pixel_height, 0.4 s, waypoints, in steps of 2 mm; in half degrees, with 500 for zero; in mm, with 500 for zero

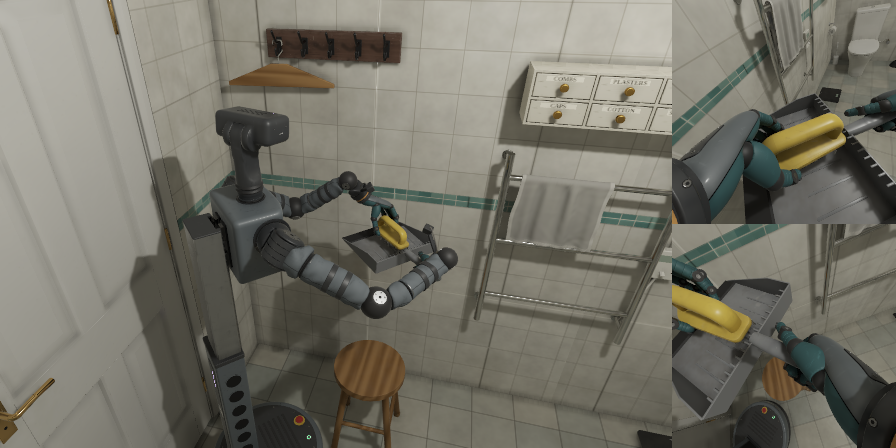R 229 888 1136, -69 66 30, 65 37 66, 0, tips 64 96 80, 22 41 79, 5 38 65, -10 38 59, -24 37 54. L 167 823 1300, 18 92 -34, -87 -1 -49, 54, tips 16 -12 125, 21 -80 125, 4 -81 125, -12 -78 121, -28 -87 110. Camera 1939, 0 52 85, 100 1 0

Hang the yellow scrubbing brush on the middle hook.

R408272526501500500500t500500500i500499496m501503496r499499499l500500501 L383208593486488491486t502454486i500527494m500515497r501506499l500499500
